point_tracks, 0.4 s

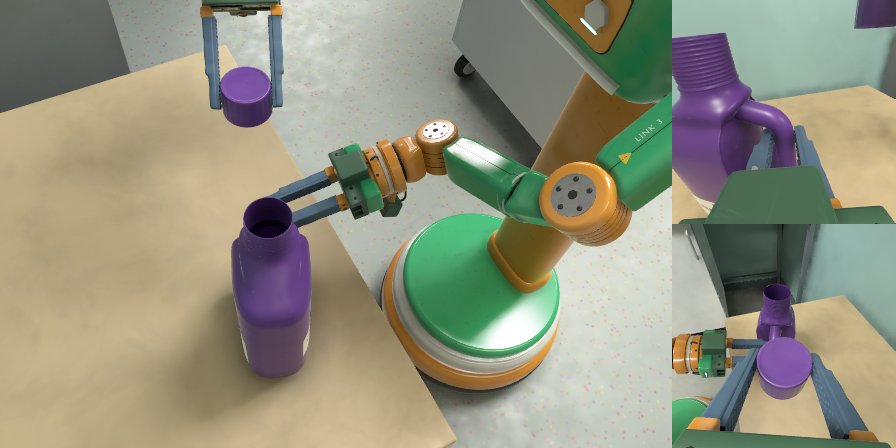R -101 -142 703, 4 99 10, -100 5 -8, 57. L -84 -9 768, -93 37 0, -33 -82 47, 24. Camera 834, 6 -52 -85
0: (239.4, -13.8, 0.690)
1: (279.7, 95.3, 0.706)
2: (210.9, 97.6, 0.700)
10: (356.8, 179.1, 0.768)
11: (261.4, 201.4, 0.778)
12: (271.4, 230.3, 0.758)

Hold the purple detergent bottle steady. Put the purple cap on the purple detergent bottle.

0: (233.6, 15.4, 0.642)
1: (283.3, 127.8, 0.657)
2: (219.5, 136.4, 0.648)
10: (356.9, 179.3, 0.768)
11: (264.2, 209.3, 0.773)
12: (268.8, 222.5, 0.764)
